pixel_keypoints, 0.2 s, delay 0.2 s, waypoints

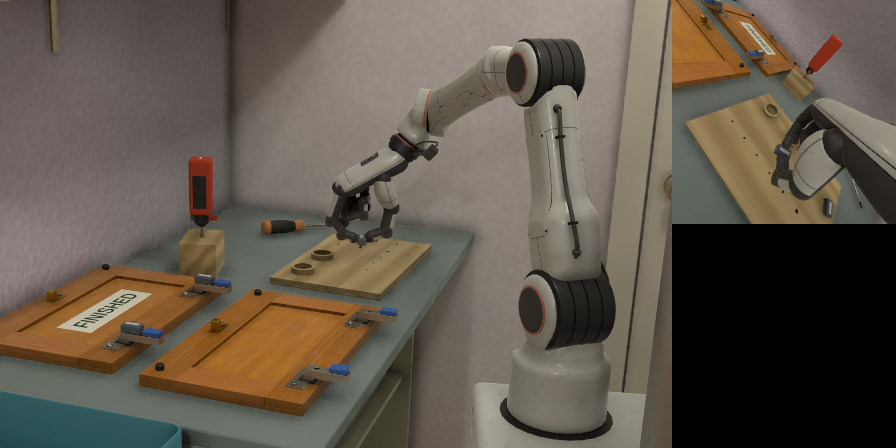R 49 37 1892, -2 96 28, -100 -1 -3, 4, tips 25 48 154, 26 83 157, 9 64 89, -15 60 80, -31 59 72. Camera 1391, 3 -96 -26

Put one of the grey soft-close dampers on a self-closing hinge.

R524453456528545457519546454t501505498i501494498m500499500r500499501l501500500
